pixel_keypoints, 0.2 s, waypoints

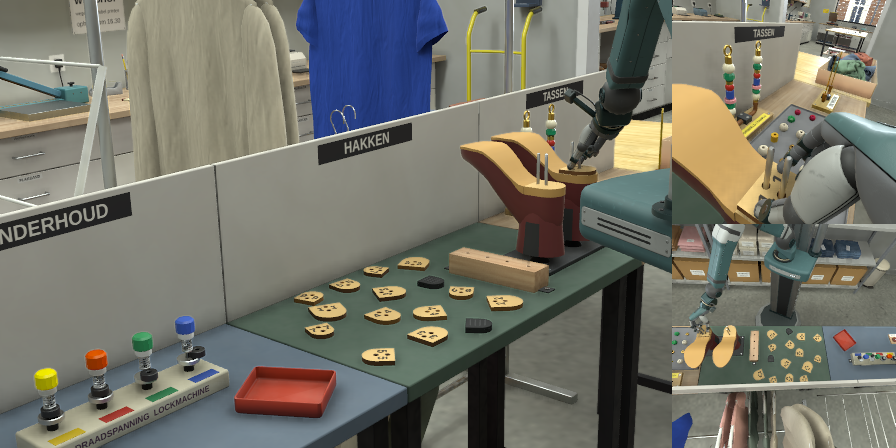R 522 -135 1988, -40 74 53, 57 -25 78, 20, tips 17 22 125, 16 72 126, 6 43 75. Base. Camera 1440, -4 -96 -28

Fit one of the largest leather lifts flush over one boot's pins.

R770344501735414499743408502t496497500i499501500m500500500 B500500500
